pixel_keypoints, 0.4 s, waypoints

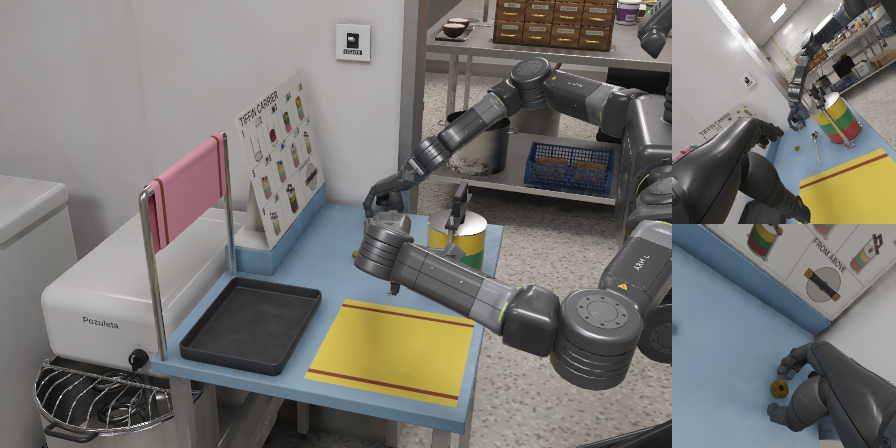R 118 -9 1803, -3 88 47, -89 -23 39, 41, tips 15 19 124, 24 75 125, 6 75 125, -10 40 67, -21 39 60. L 105 59 1242, 6 55 84, -10 84 -54, 96, tips 15 12 123, 21 -106 124, 4 -106 125, -13 -107 122, -28 -104 102. Base. Camera 1642, 0 -89 -45

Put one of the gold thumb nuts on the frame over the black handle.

R549429500555498502537490499t500505500i500494500m500494500r500500500l500500500 L560492500 B500500500
